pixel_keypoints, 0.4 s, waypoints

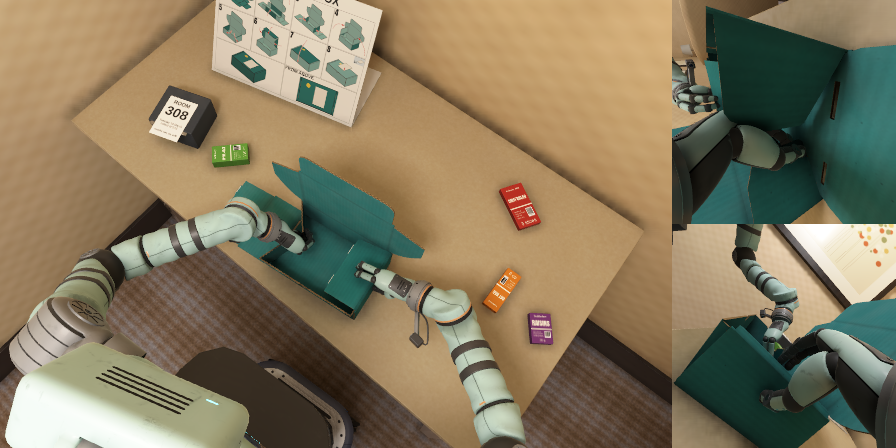R 68 122 1100, -46 2 89, -70 -63 -35, 40, tips 14 13 104, 18 65 105, 3 66 105. L -70 24 1196, 37 -24 90, -71 -70 11, 0, tips 24 -33 104, 19 -42 105, 4 -34 100. Base. Camera 1144, -1 -37 -93

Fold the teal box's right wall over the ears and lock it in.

R568599508538593501527577504t499507500i500494500m500496500 L445536503467509502473518502t489484494i498512494m500502499 B500500500
